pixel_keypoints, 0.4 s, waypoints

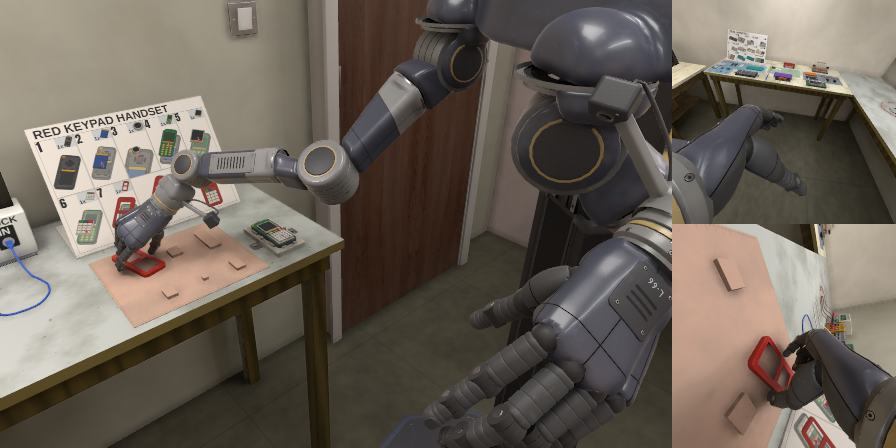R -426 73 1033, -41 61 68, -57 41 -71, 40, tips 14 9 124, 15 85 125, 6 44 74, -10 41 66, -21 39 59. L 96 102 354, -63 50 60, 44 -40 80, 96, tips 15 12 123, 21 -106 124, 4 -106 125, -13 -107 122, -28 -104 102. Base. Camera 1401, -1 -87 -49

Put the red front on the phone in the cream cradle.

R309498501312541498290558503t501503500i500494500m500500499r500500499l501500500 B500500500
